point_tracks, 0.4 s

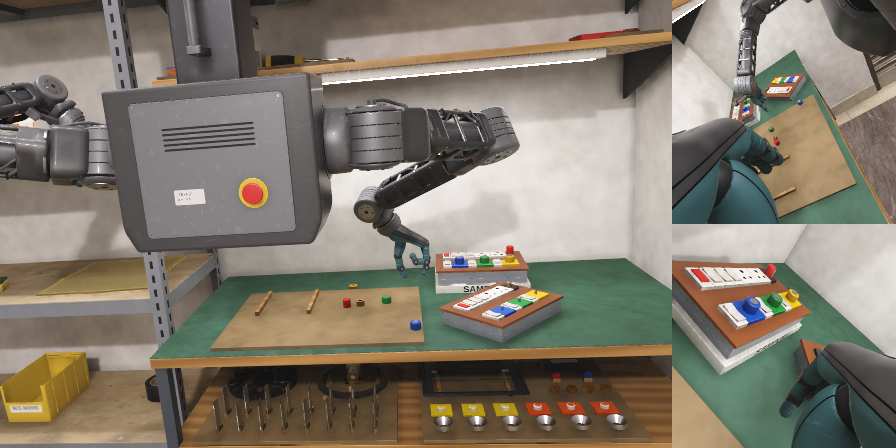R 205 125 1447, 9 98 20, 98 -12 13, 23, tips 15 20 125, 15 73 125, 7 43 74, -10 40 67. L -526 -101 1263, 8 97 23, -99 9 -5, 96, tips 15 12 123, 21 -106 124, 4 -106 125, -13 -107 122. Base. Camera 538, -8 -97 -21
0: (410.2, 226.2, 1.423)
1: (405.3, 271.9, 1.444)
2: (421.1, 269.7, 1.450)
3: (0.015, 0.020, 0.125)
4: (0.015, 0.073, 0.125)
5: (0.007, 0.043, 0.074)
6: (-0.010, 0.040, 0.067)
10: (95.9, 125.9, 1.236)
11: (79.3, 181.1, 1.261)
12: (130.7, 176.8, 1.266)
13: (0.015, 0.012, 0.123)
14: (0.021, -0.106, 0.124)
15: (0.004, -0.106, 0.125)
16: (-0.013, -0.107, 0.122)
base: (0.000, 0.000, 0.000)

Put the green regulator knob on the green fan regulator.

0: (390.5, 229.8, 1.448)
1: (386.8, 275.2, 1.463)
2: (400.5, 271.9, 1.481)
4: (0.015, 0.073, 0.126)
6: (-0.010, 0.040, 0.066)
10: (95.9, 125.9, 1.236)
11: (79.3, 181.1, 1.261)
12: (130.7, 176.7, 1.266)
